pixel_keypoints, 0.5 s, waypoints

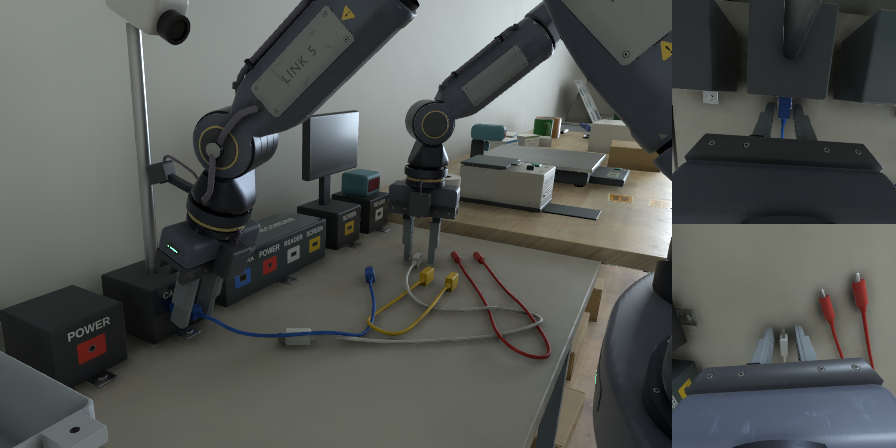R 143 52 917, -3 96 28, 94 12 -32, 30. L -171 103 641, -31 84 43, 53 -22 82, 28. Base. Camera 322, 2 -96 -29

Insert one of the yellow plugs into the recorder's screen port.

R600397489578500486608505491 L408460486398581487369600486 B500500500
